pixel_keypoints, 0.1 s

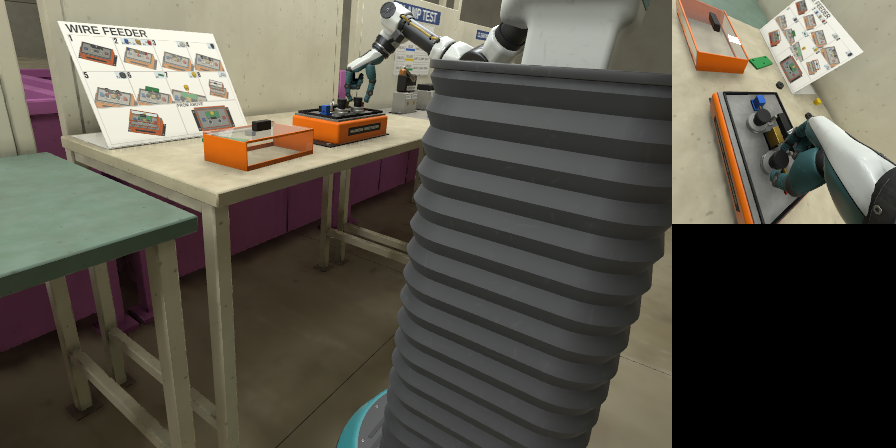R 67 -377 1238, -5 92 39, -100 -3 -6, 18, tips 15 23 125, 15 70 125, 7 43 74, -10 41 66, -22 39 58. Base. Camera 1089, 6 -92 -38

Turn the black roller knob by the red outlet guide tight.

R524245500527310505516310494t500499500i500500500m500500500r500500500l500500501 B500500500
